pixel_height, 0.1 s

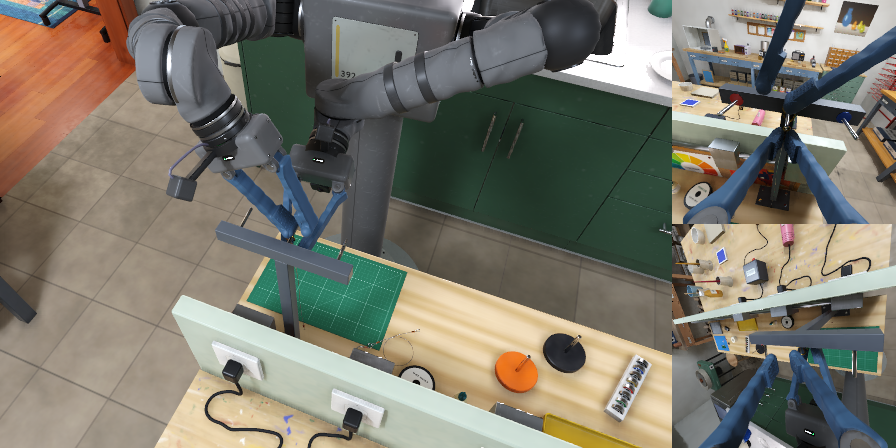R -42 544 411, 48 85 -20, -79 52 31, 18. L -50 622 419, -27 35 -90, -95 4 30, 2. Camera 957, 2 80 60, 100 -2 0

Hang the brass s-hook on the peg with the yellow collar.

R298224410 L294250333495505505498
